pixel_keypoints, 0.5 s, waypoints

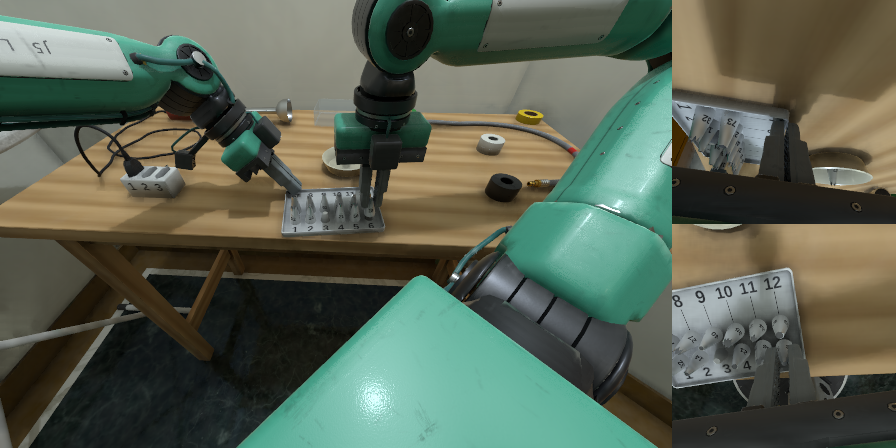R 54 -40 381, 0 71 71, 100 -5 5, 9. L -76 -69 441, 57 55 61, -7 -71 71, 2. Camera 284, 0 -71 -71

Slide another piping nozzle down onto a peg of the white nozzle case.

R515288388503429414520429414 L402363499457434504456447496
